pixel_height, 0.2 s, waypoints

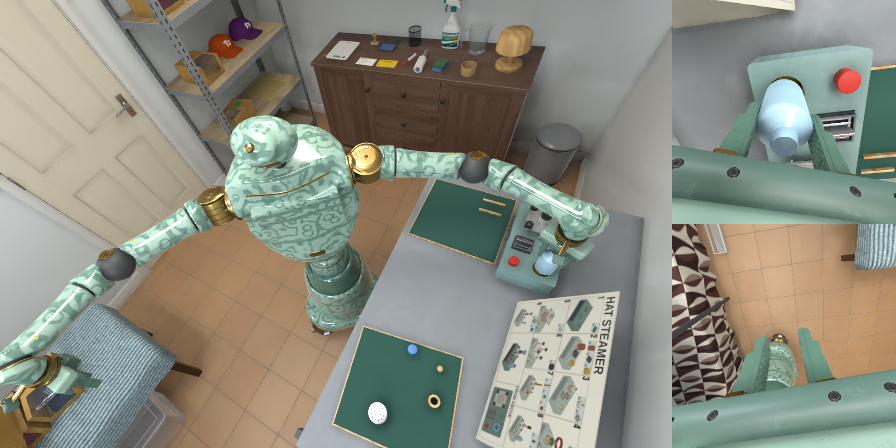R -834 795 122, 0 100 0, -92 0 40, 32. L 462 927 428, 0 100 0, -63 0 77, 50. Base. Camera 1072, -16 81 56, 98 19 0

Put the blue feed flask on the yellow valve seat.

R089379277 L550258146500500500497 B500500500
